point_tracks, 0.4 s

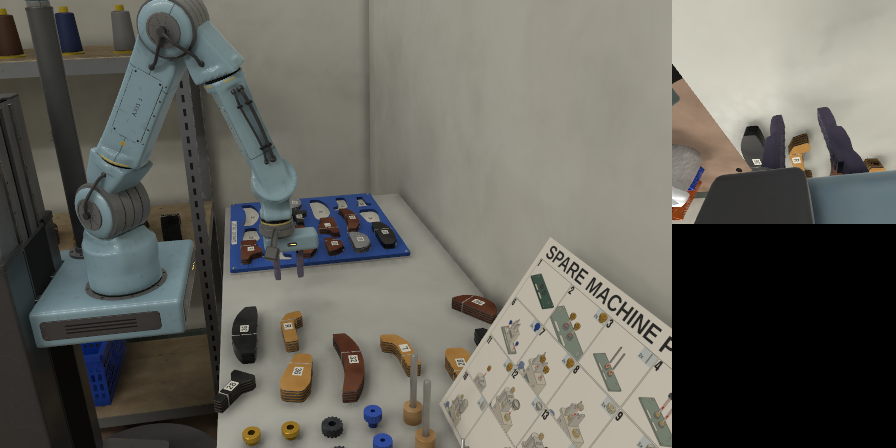R -112 99 1172, 3 93 37, 98 -11 18, 34. Base. Camera 1367, -3 -93 -37
0: (275.4, 216.9, 1.127)
1: (266.4, 273.5, 1.168)
2: (292.9, 270.3, 1.177)
base: (0.000, 0.000, 0.000)

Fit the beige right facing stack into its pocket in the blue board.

0: (273.1, 239.3, 1.029)
1: (263.0, 300.6, 1.068)
2: (292.0, 296.8, 1.078)
